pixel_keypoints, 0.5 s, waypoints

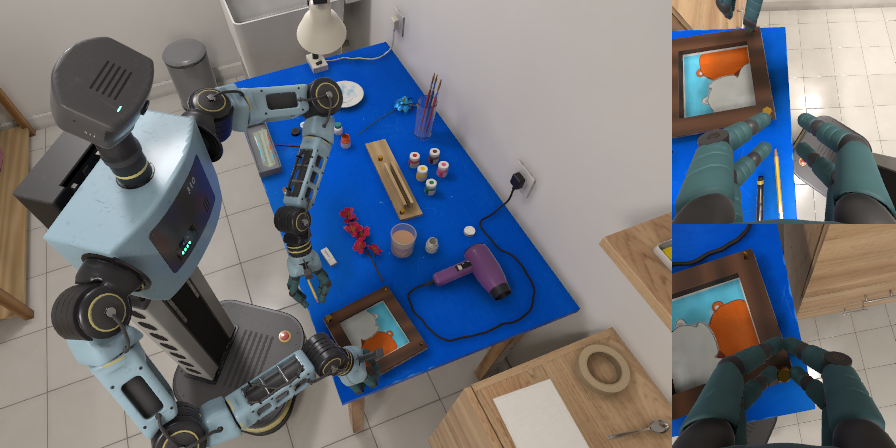R 80 361 1116, 48 42 77, 17 82 -55, 0, tips 19 -7 131, 19 6 130, -19 14 131, -19 -14 131. L -61 188 1187, 19 89 41, -96 27 -13, 27, tips 18 22 131, 19 -22 131, -19 -22 131, -19 22 131. Base. Camera 1185, -5 -56 -83

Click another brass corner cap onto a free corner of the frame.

R509707503531712505533729501t500502499i500497499m500495499r500505498 L465547500466612500485602500t500500500i500500500m500500500r500500500 B500500500
